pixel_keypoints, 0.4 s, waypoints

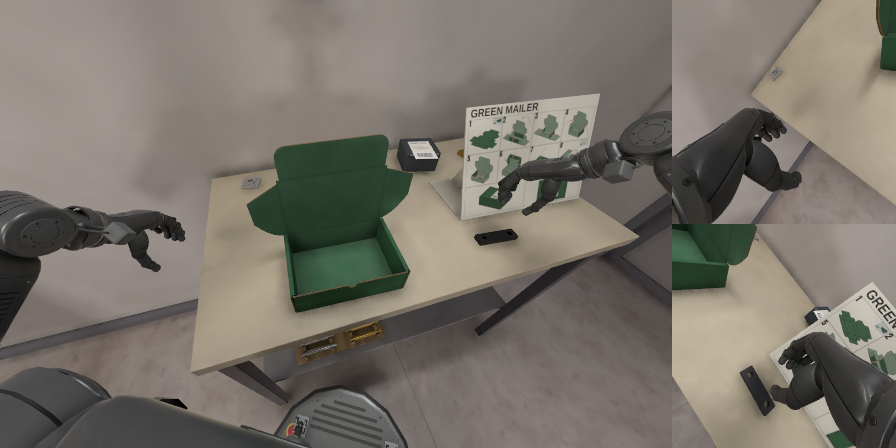R 427 -46 554, -1 70 72, -66 -55 52, 34, tips 15 22 124, 21 72 125, 4 72 125, -12 72 122, -28 74 109. L -369 58 510, 1 68 73, -14 72 -68, 66, tips 15 -7 124, 21 -87 125, 4 -87 125, -12 -88 121, -28 -90 109. Base. Head 13 45. Camera 1383, 0 -68 -74

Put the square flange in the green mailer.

R718405481697484482669463488t500500500i500500500m500501501r500500500l500500500 L293482474317569475343516485t500500500i500501500m500500500r500500500 B502501497
